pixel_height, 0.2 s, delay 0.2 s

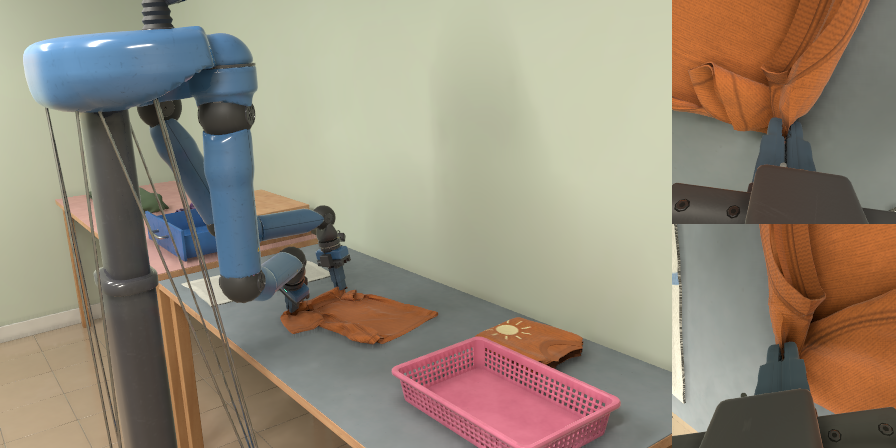R -171 722 1833, -9 81 58, 66 49 -58, 3. L -31 721 1983, 17 98 -3, -81 16 56, 6. Base. Camera 759, -2 25 97, 100 6 0

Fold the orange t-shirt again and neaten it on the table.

R290306032498500500498 L339286029505501502501 B500500500
